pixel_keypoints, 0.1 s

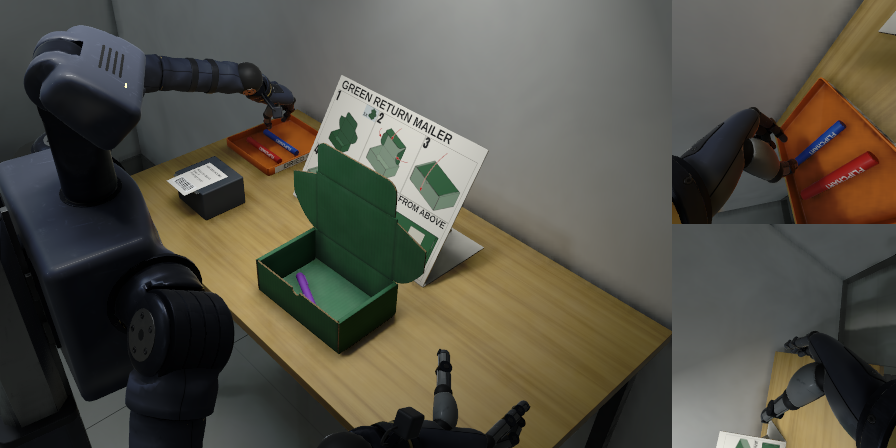R 185 204 887, 43 -58 69, 82 57 -4, 96, tips 15 -12 123, 21 106 124, 4 106 125, -13 107 122, -28 104 102. L -152 -264 1793, -20 53 83, -77 44 -46, 18, tips 15 -24 125, 15 -70 126, 7 -43 74, -10 -40 66, -21 -39 59. Base. Camera 963, 1 -79 -61

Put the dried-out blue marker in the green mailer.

R614850500 L448314511t500500500i500500500m500501499r500500500l500500500 B500500500
